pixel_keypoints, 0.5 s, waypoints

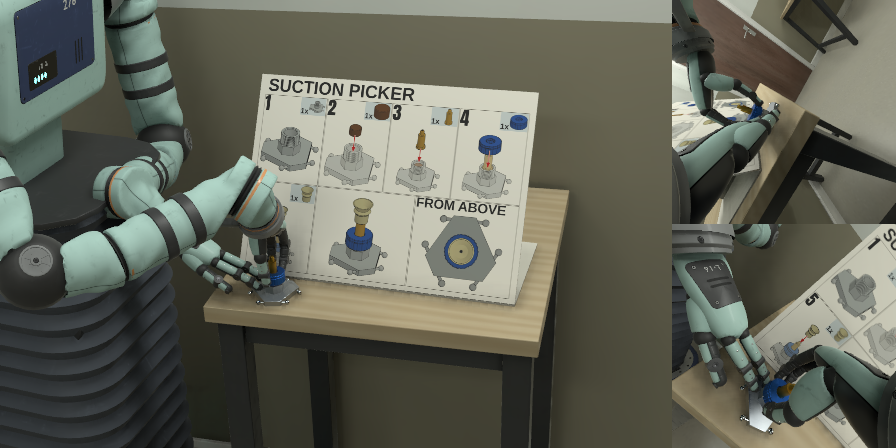R -93 69 1621, 5 89 45, 29 -45 84, 29, tips 13 18 104, 20 59 106, 5 60 106. L -181 100 1686, 23 77 59, -92 -2 38, 25, tips 47 -87 63, 23 -121 81, 4 -129 85. Base. Camera 827, -5 -89 -45

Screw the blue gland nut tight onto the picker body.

R430459500429586497443556503t500495500i500506500m500505500 L364522503372607505389612509i505529520m501515514 B500500500
